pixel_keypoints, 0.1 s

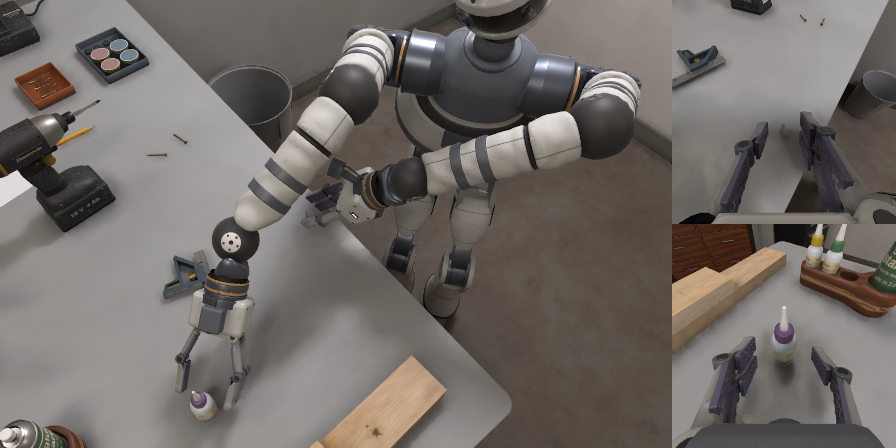R -194 248 804, -20 97 9, -97 -22 14, 70. L -39 -24 995, -68 20 70, 32 -79 53, 40. Camera 858, 1 -56 -83

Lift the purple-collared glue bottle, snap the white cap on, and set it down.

R383651504396776502341753501 L517461514478465512467502512
